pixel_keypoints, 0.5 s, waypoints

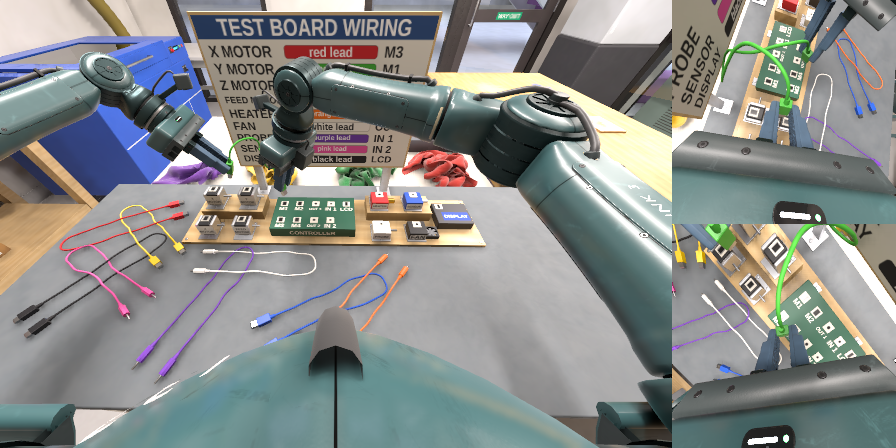R -116 -91 503, -30 54 79, 48 -63 61, 15. L -241 -128 499, 64 51 58, 4 73 -68, 15. Base. Head 0 47. Camera 469, 0 -68 -73

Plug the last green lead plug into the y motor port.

R471390738447446670449438652 L348379688399424645401417621 B500500500 E501500
